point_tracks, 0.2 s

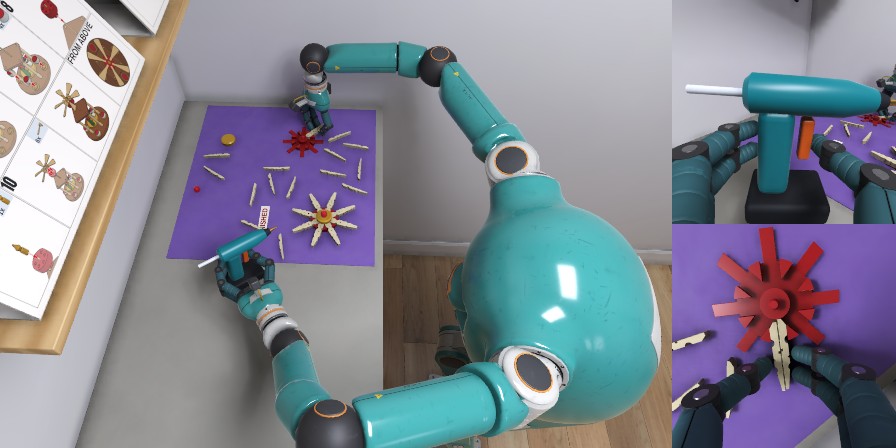R -51 -274 1465, 1 56 83, -64 -63 43, 18, tips 0 -20 146, 12 15 147, -12 15 147. L -209 81 1104, -52 -65 56, 85 -42 30, 46, tips 0 33 146, 12 -31 147, -12 -31 147. Base. Camera 1067, -1 -57 -82
0: (315.2, 93.3, 1.366)
1: (321.2, 129.7, 1.457)
2: (312.7, 122.2, 1.474)
3: (0.000, -0.020, 0.146)
4: (0.012, 0.015, 0.147)
5: (-0.012, 0.015, 0.147)
10: (261.8, 302.7, 1.037)
11: (251.0, 254.3, 1.114)
12: (222.5, 268.2, 1.093)
13: (0.000, 0.033, 0.146)
14: (0.012, -0.031, 0.147)
15: (-0.012, -0.031, 0.147)
base: (0.000, 0.000, 0.000)

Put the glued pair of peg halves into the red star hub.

0: (315.2, 93.3, 1.366)
1: (321.4, 129.9, 1.457)
2: (312.4, 122.0, 1.474)
3: (0.000, -0.019, 0.146)
4: (0.012, 0.018, 0.147)
5: (-0.012, 0.017, 0.147)
10: (261.8, 302.6, 1.036)
11: (247.8, 255.7, 1.111)
12: (225.8, 266.5, 1.095)
13: (0.000, 0.027, 0.145)
14: (0.012, -0.026, 0.146)
15: (-0.012, -0.027, 0.146)
